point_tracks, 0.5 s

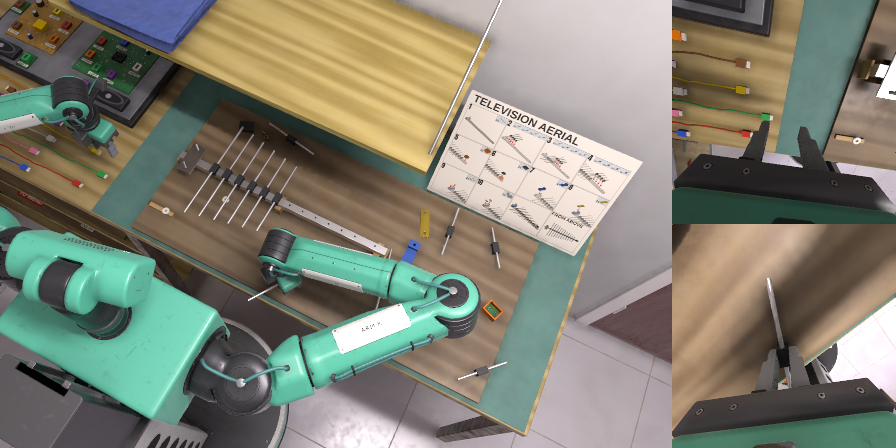R -129 139 1354, -4 41 91, 50 80 -33, 15. L -576 -189 1386, -3 39 92, 89 42 -15, 40. Base. Camera 1343, 4 -40 -92
0: (279.8, 263.3, 1.244)
1: (278.8, 274.1, 1.360)
2: (285.6, 286.0, 1.348)
10: (85.7, 120.2, 1.276)
11: (114.0, 151.9, 1.382)
12: (94.0, 142.2, 1.390)
base: (0.000, 0.000, 0.000)

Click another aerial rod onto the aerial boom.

0: (284.7, 224.0, 1.231)
1: (282.1, 244.1, 1.340)
2: (287.3, 250.0, 1.334)
10: (85.7, 120.2, 1.276)
11: (114.0, 151.9, 1.382)
12: (93.9, 142.2, 1.391)
